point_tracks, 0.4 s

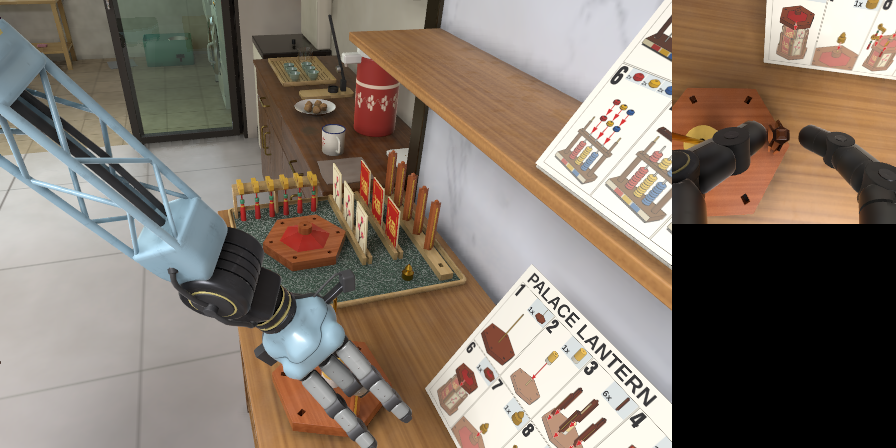R 27 214 731, 57 57 60, 35 49 -80, 27, tips 0 -27 175, 30 107 170, 0 23 177, -30 113 167. Base. Camera 1533, 3 -82 -57
0: (304.4, 331.5, 0.659)
1: (347.2, 355.4, 0.749)
2: (359.1, 378.1, 0.712)
3: (0.000, -0.027, 0.175)
4: (0.030, 0.107, 0.170)
5: (0.000, 0.023, 0.177)
6: (-0.030, 0.113, 0.167)
base: (0.000, 0.000, 0.000)

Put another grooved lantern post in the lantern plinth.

0: (320.7, 286.5, 0.629)
1: (358.6, 318.4, 0.722)
2: (373.4, 341.3, 0.683)
3: (0.000, -0.028, 0.176)
4: (0.030, 0.124, 0.158)
5: (0.000, 0.026, 0.178)
6: (-0.030, 0.122, 0.159)
